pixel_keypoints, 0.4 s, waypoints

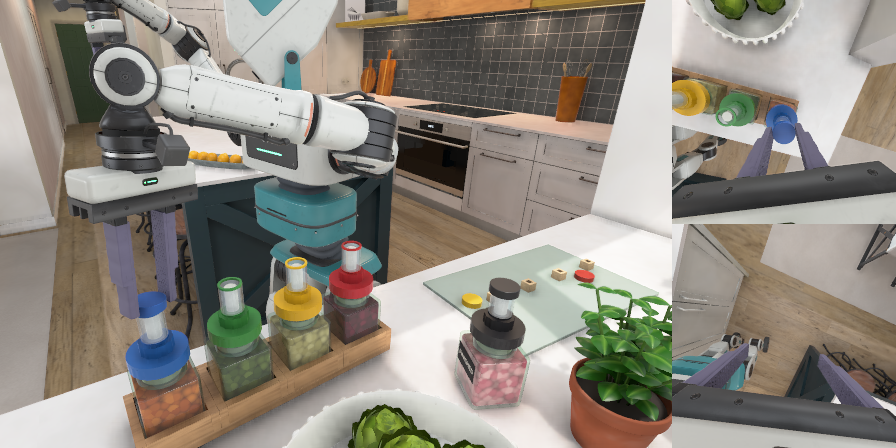R -568 -342 1044, 0 92 39, -71 -27 65, 128. L -232 92 499, -6 95 32, -52 24 -82, 41. Base. Camera 500, 0 -92 -39

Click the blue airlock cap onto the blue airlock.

R271227500 L298476488292627506329600489 B500500500
